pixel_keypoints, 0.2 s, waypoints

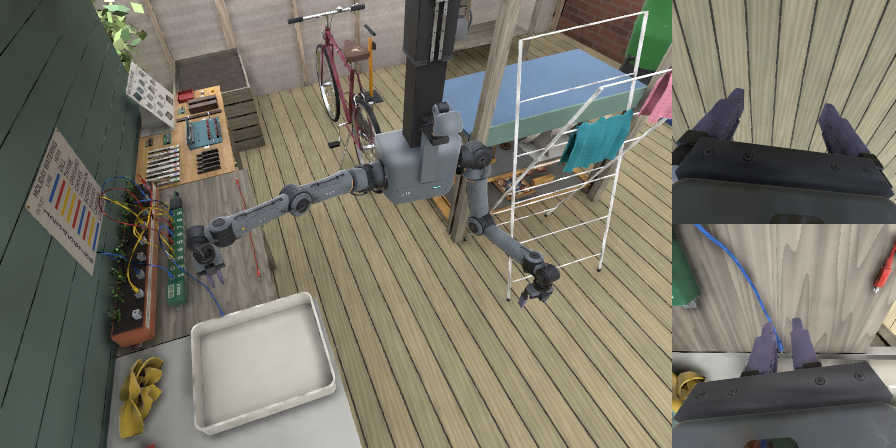R -421 203 1343, 9 75 66, 89 -35 28, 21. L 868 342 1679, 8 67 74, 98 -21 8, 94. Base. Camera 1976, -9 -67 -74

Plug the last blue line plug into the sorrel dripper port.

R371551495375589495387582495 L704593494708612494684621494 B540503500
